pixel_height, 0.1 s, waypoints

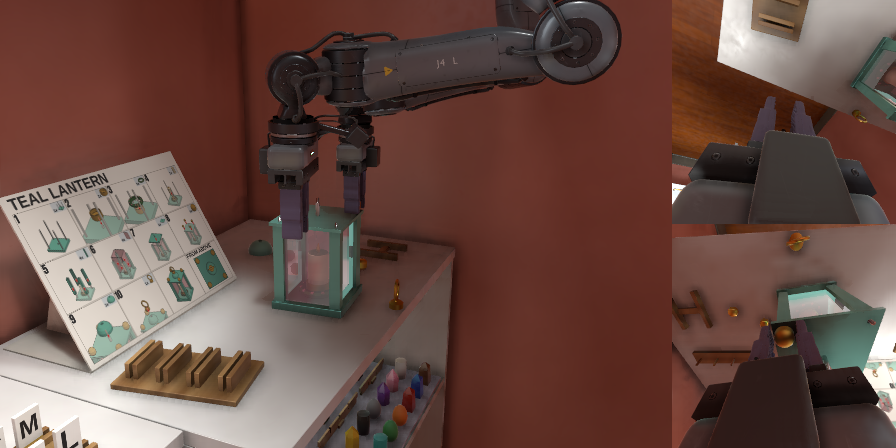R 37 336 1213, 0 100 -1, -28 0 -96, 32. L -57 278 883, 0 100 0, 19 0 98, 24. Base. Camera 522, 0 30 96, 100 0 0

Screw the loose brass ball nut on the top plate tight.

R354203186500438500500 L294226244500501500500 B500500500
